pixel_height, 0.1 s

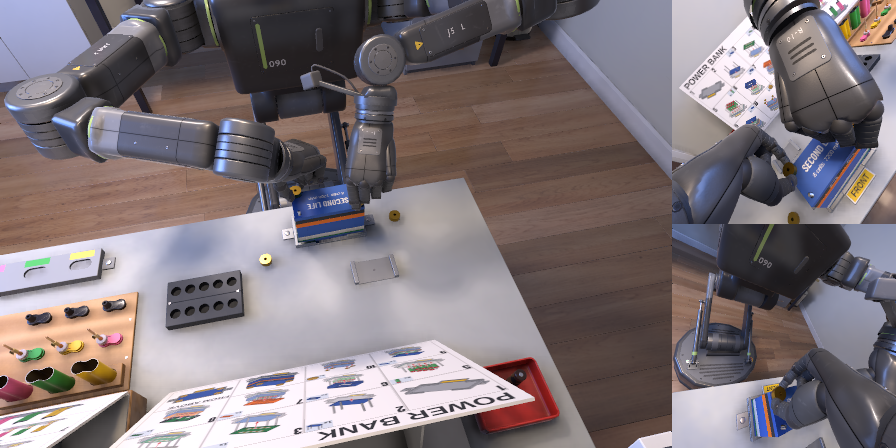R -89 565 476, 0 100 1, 47 -1 88, 6, tips 17 32 124, 15 61 125, 7 45 63, -10 43 56, -22 42 51. L 22 565 455, 0 100 0, 14 0 99, 7, tips 17 -31 124, 17 -61 125, 7 -45 63, -10 -42 56, -22 -42 51. Base. Camera 669, -3 82 58, 100 3 0

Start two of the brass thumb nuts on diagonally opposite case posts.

R295189103500500500494t499521492i504479492m500500500r500499500l500500500 L359197104500500500493t502478492i502521491m500500500r500500500l500500500 B500500500
